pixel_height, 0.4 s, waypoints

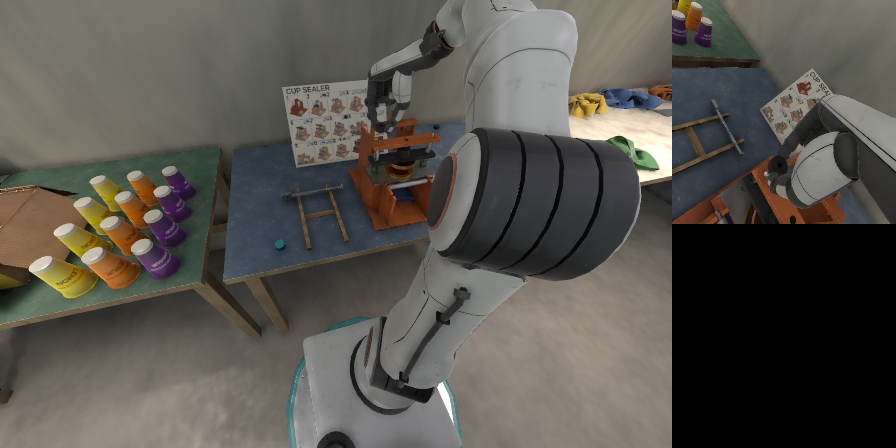R 124 289 596, -2 100 1, -70 -3 71, 12, tips 22 43 176, 22 89 178, 10 64 89, -15 61 80, -31 60 73. Base. Head -15 50. Camera 587, 0 77 64, 100 0 0

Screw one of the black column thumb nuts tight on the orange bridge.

R380128281500501500488t502513497i501489497m500500500r500500500l501499501 B500500500 E500500
